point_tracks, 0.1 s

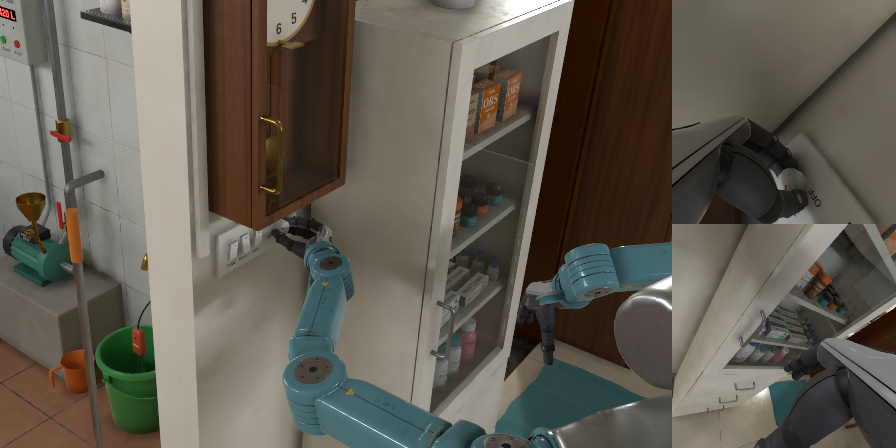R 343 193 1406, -5 88 47, -15 -47 87, 96, tips 15 -12 123, 21 106 124, 4 106 125. L -100 10 1598, -80 -32 50, -59 34 -73, 22, tips 16 -26 124, 24 -62 125, 7 -64 125. Camera 2044, 5 -88 -47
0: (546.7, 276.2, 1.350)
1: (547.3, 356.4, 1.356)
2: (523.1, 316.3, 1.457)
3: (0.015, -0.012, 0.123)
4: (0.021, 0.106, 0.124)
5: (0.004, 0.106, 0.125)
10: (333.1, 249.1, 1.538)
11: (276.7, 232.2, 1.582)
12: (290.4, 224.7, 1.613)
13: (0.016, -0.026, 0.124)
14: (0.024, -0.062, 0.125)
15: (0.007, -0.064, 0.125)

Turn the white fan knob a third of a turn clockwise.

0: (546.8, 276.2, 1.350)
1: (547.4, 356.4, 1.357)
2: (523.2, 316.3, 1.457)
10: (333.1, 248.9, 1.538)
11: (279.7, 228.5, 1.587)
12: (287.6, 228.8, 1.610)
13: (0.016, -0.041, 0.120)
14: (0.023, -0.057, 0.124)
15: (0.007, -0.059, 0.123)
